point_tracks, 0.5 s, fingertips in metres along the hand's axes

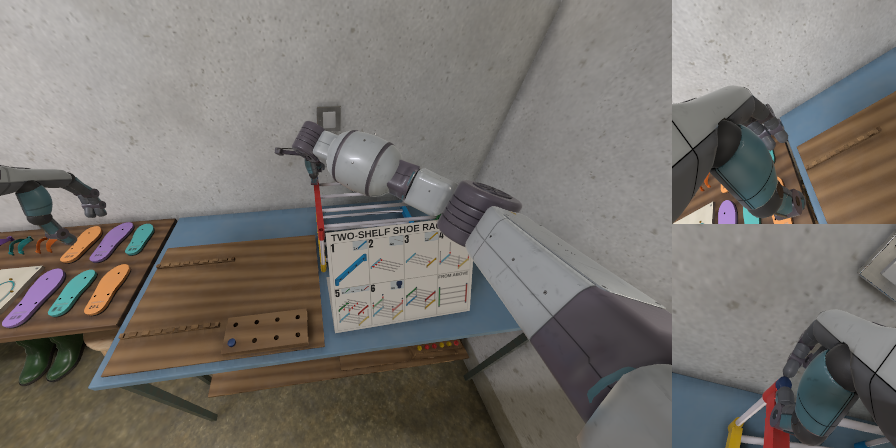R -73 -173 883, 1 64 76, 13 -76 64, 7, tips 25 39 133, 26 77 136, 9 56 79. L -570 -3 519, 3 74 67, 13 66 -74, 70, tips 21 -13 153, 30 -103 154, 6 -103 155. Base. Head -7 43. Camera 690, 0 -73 -69
0: (313.2, 149.8, 0.791)
1: (315.3, 179.9, 0.874)
2: (316.5, 175.5, 0.891)
3 thumb: (0.025, 0.039, 0.133)
4 index: (0.026, 0.077, 0.136)
5 middle: (0.009, 0.056, 0.079)
10: (32.5, 174.5, 0.438)
11: (66.2, 235.8, 0.486)
12: (93.6, 209.2, 0.552)
13 thumb: (0.021, -0.013, 0.153)
14 index: (0.030, -0.103, 0.154)
15 middle: (0.006, -0.103, 0.155)
base: (0.000, 0.000, 0.000)
head: (-0.121, 0.759)

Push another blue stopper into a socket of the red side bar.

0: (313.7, 145.3, 0.793)
1: (315.0, 177.6, 0.865)
2: (316.5, 173.2, 0.887)
3 thumb: (0.025, 0.037, 0.133)
4 index: (0.025, 0.081, 0.136)
5 middle: (0.009, 0.055, 0.090)
13 thumb: (0.022, -0.013, 0.153)
